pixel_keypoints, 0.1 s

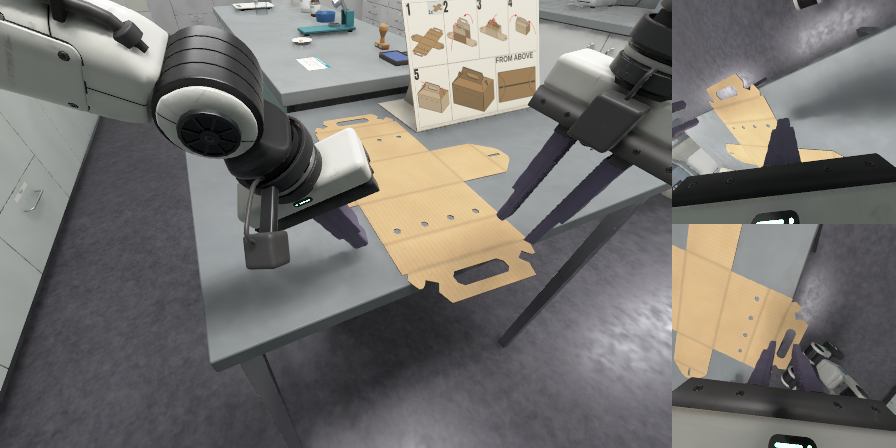R 226 -5 352, -11 63 77, 55 68 -49, 30. L 29 17 400, 42 38 83, -89 35 29, 0. Base. Head -5 44. Camera 335, 0 -72 -69

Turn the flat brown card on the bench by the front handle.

R739404546658505529691548517 L479456500512521502528512498 B500500500 E499500
